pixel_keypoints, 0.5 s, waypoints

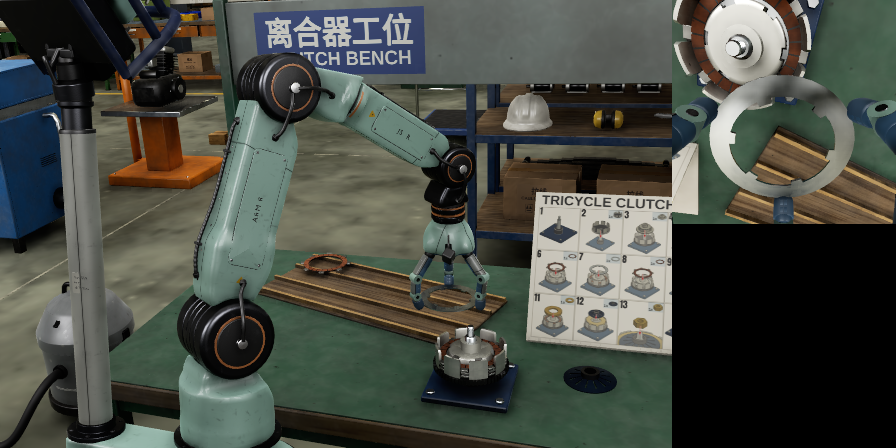R 208 130 1425, 6 94 35, -79 -17 59, 107, tips 0 -63 147, 53 30 147, -52 30 147. Base. Camera 772, -7 -94 -34

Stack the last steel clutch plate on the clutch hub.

R631561458661666461604643457t500505500i493496501m507497500 B500500500
